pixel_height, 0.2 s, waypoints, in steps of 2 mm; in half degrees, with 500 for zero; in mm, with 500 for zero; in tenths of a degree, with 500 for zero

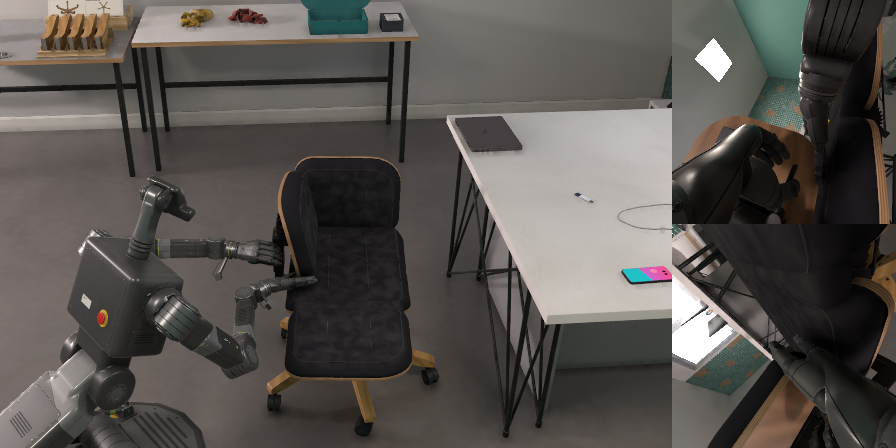R -125 1531 2219, 47 -70 54, 63 69 35, 49, tips 69 87 87, 34 146 93, 5 157 97, -22 149 92, -50 123 82. L -202 1566 2267, 91 41 13, -38 64 66, 31, tips 18 -24 124, 21 -71 125, 4 -70 125, -12 -71 121, -27 -73 109. Base. Camera 2197, 0 53 85, 100 -1 0

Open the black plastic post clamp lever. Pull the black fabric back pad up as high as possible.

R296259336503500500500t500500501i500500500r497496505l500503494 L275258321492500500485t493489497i500500500m500500500r500500500l500500500 B500500500
